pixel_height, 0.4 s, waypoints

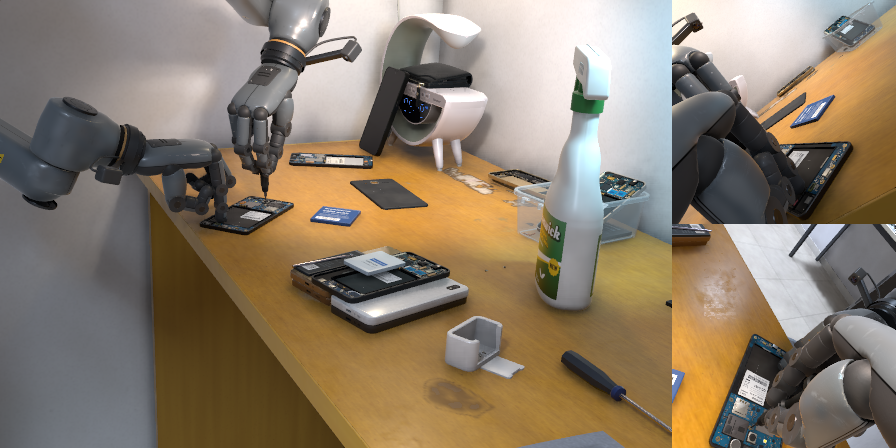R -85 312 1154, 0 100 0, -53 1 -85, 1, tips 17 37 123, 24 54 124, 6 55 124, -14 43 56. L -140 362 1090, 43 87 22, -77 49 -41, 0, tips 24 -44 81, 23 -43 122, 6 -44 75, -13 -40 67. Base. Camera 377, 1 32 95, 100 -4 0

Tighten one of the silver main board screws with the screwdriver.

R266163065500500500499t502518493i500492497m500488494r500500500 L217216007500500502500t500500499i499510495m500500501r500500500 B500500500
